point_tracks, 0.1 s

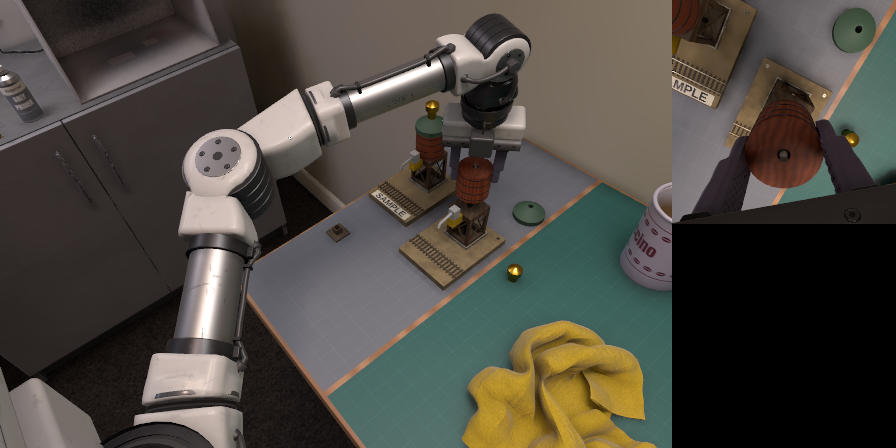R 225 -84 762, 12 60 79, 97 10 -22, 53. Base. Camera 699, -10 -66 -74
0: (483.5, 113.0, 0.667)
1: (450.9, 169.4, 0.770)
2: (497.4, 172.9, 0.754)
base: (0.000, 0.000, 0.000)

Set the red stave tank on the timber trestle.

0: (481.6, 124.8, 0.682)
1: (450.7, 178.6, 0.785)
2: (494.6, 182.2, 0.769)
